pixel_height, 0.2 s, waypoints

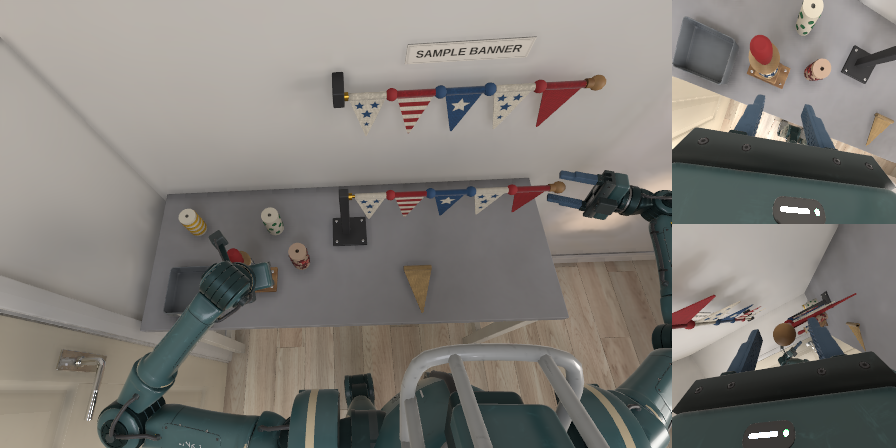R 492 775 443, -94 10 34, 1 97 -26, 65. L -221 747 225, -7 94 35, 98 0 21, 52. Base. Camera 990, -5 91 42, 100 5 0

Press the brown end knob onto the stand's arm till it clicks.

R558186215500500500505 L252276243 B500500500
